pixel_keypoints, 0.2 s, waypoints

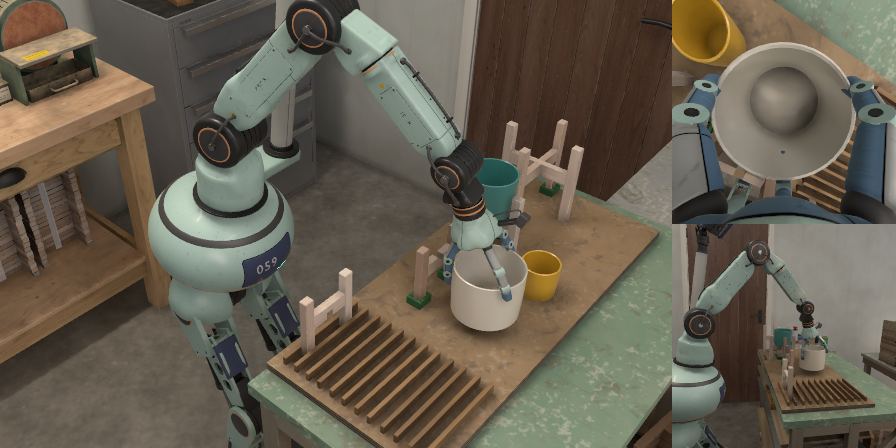R 296 97 1485, 32 79 52, -64 58 -50, 138, tips 0 -78 147, 64 38 147, -69 38 147. Base. Camera 1118, -1 -80 -61

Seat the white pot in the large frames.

R638476486672517485633586488t500525505i465478503m542480503 B500500500
